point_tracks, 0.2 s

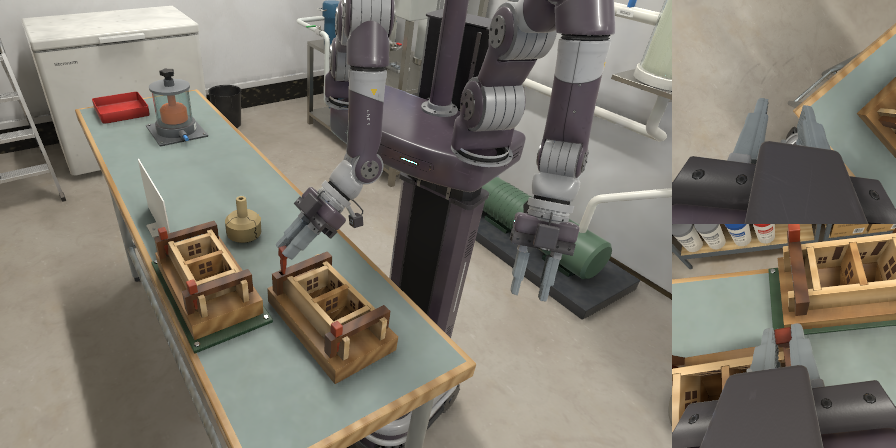R -97 48 996, -67 74 7, -55 -56 62, 17. L 325 110 839, -18 97 15, -95 -21 24, 34. Base. Camera 782, 3 -81 -58
0: (326.8, 202.6, 0.987)
1: (291.0, 252.7, 0.985)
2: (282.0, 241.8, 1.007)
10: (545.7, 218.9, 0.821)
11: (512.0, 284.6, 0.846)
12: (545.4, 292.4, 0.833)
base: (0.000, 0.000, 0.000)

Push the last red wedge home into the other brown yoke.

0: (329.9, 206.6, 0.975)
1: (289.4, 252.3, 0.985)
2: (284.5, 245.4, 0.995)
10: (545.6, 218.8, 0.821)
11: (511.9, 284.6, 0.846)
12: (545.4, 292.3, 0.833)
